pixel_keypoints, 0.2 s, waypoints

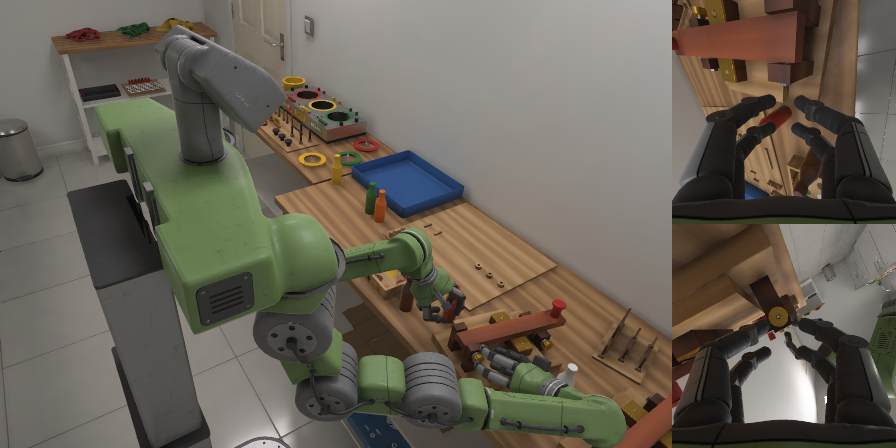R 338 294 1043, -47 -19 86, -84 -21 -50, 32, tips 18 -24 146, 18 24 147, -18 24 147, -18 -24 146. L 267 209 1156, 46 62 64, -84 54 7, 19, tips 18 18 146, 18 -17 146, -18 -17 146, -18 17 146. Base. Camera 961, 4 -80 -59

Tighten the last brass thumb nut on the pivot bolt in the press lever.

R702737486662699486648697489t500500500i500501500m500500500r500500500 L590581492597629493614614493t500502501i500498501m500499500r500501500 B500500500
